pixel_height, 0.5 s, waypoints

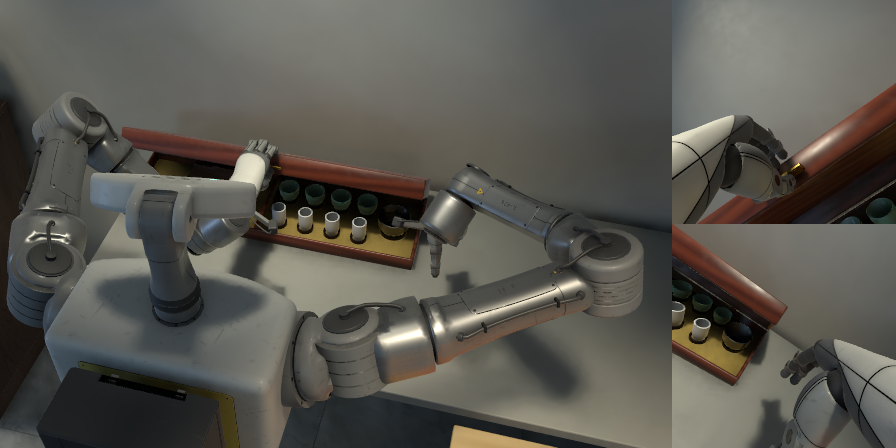R 231 1221 1109, 0 100 0, 32 0 95, 90, tips 10 -2 134, 26 104 136, 7 104 135, -11 43 71. L -127 1195 1314, 17 68 72, -16 74 -66, 24, tips 19 -52 133, 23 -96 136, 5 -90 138, -13 -96 133. Base. Camera 1382, 1 72 70, 100 -2 0

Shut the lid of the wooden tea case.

R438250162500500500501t500499500i500500500m500500500r500500499 L268171187506500498511t500499500i501487498m501487500r499487499 B500500500
